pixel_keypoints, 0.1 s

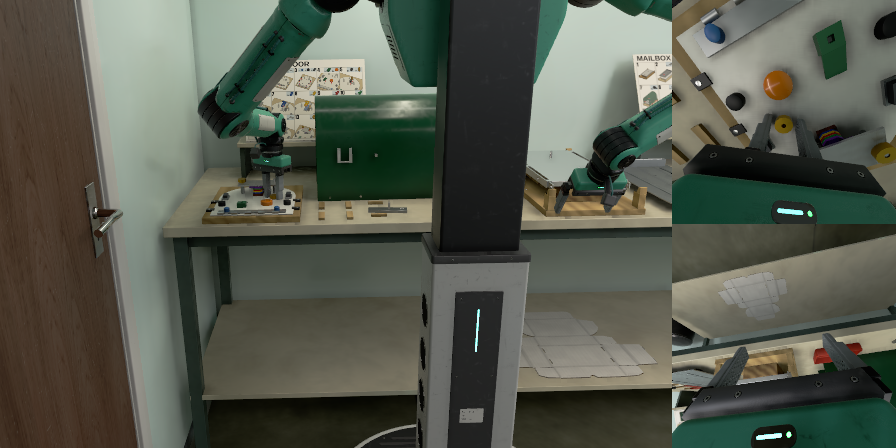R 596 -41 1454, 0 58 82, -100 2 -1, 110. L -187 -89 1809, 1 95 32, -83 -17 54, 35. Base. Camera 532, -1 -95 -32

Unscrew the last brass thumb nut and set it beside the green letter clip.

R762426500 L435386497430443498443448496 B500500500
